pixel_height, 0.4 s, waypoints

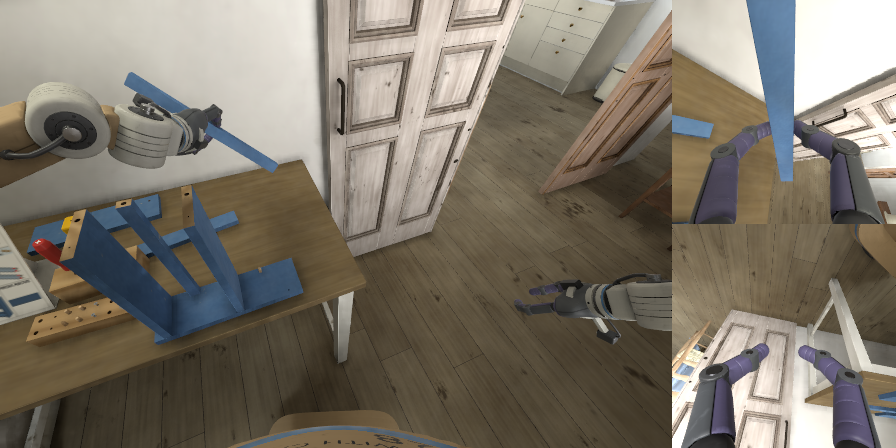R 446 588 293, -18 86 48, -87 9 -49, 34, tips 0 -26 146, 0 25 146. L -269 307 546, -1 45 89, 63 -69 36, 18, tips 0 16 145, 0 -18 145. Base. Camera 674, 0 75 66, 100 0 0

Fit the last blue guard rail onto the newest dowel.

R527296086500500500501t500499500i500500501 L242165308507504552485t500467480i500550463 B500500500
